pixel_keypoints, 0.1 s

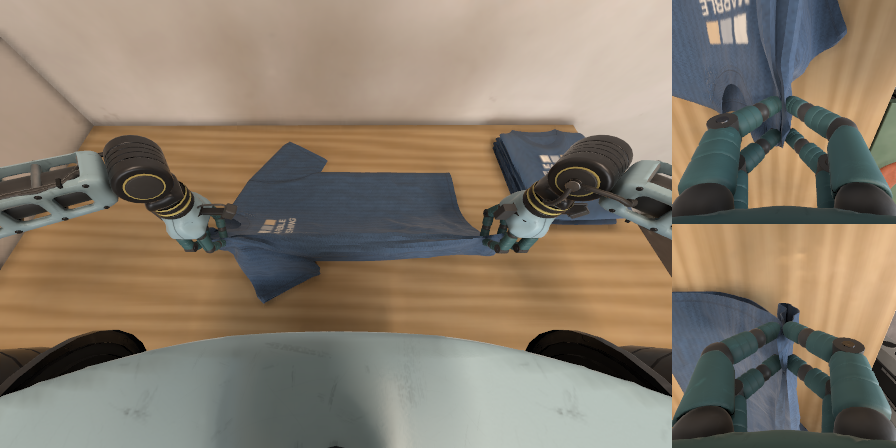R 336 29 525, 1 47 88, 0 88 -47, 0, tips 18 -10 128, 19 7 128, -19 8 128, -19 -8 128. L -260 31 525, 0 47 88, -1 88 -47, 0, tips 19 7 131, 19 -9 132, -19 -10 132, -19 7 133. Base. Head 0 62. Camera 635, 0 -47 -88

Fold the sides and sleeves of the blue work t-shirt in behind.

R705466457661509464663517469t500524485i500464471m500464471r500537470 L338467454372519468373510462t500468477i500544461m500545461r500456459 B500500500 E499499
